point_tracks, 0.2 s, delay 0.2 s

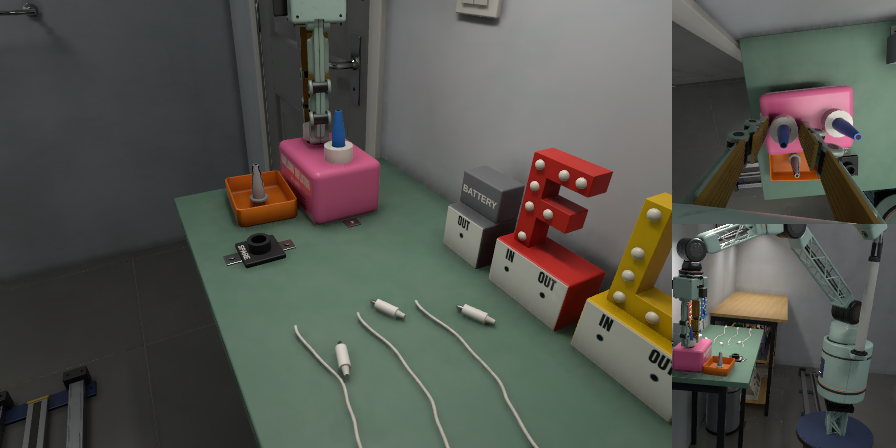R -35 -176 760, 0 86 51, 20 50 -84, 55. Camera 369, -1 -86 -51
0: (312.8, 47.5, 0.698)
1: (311.6, 115.0, 0.791)
2: (318.6, 128.2, 0.729)

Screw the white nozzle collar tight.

0: (312.7, 47.5, 0.699)
1: (308.6, 116.9, 0.782)
2: (321.5, 125.9, 0.738)
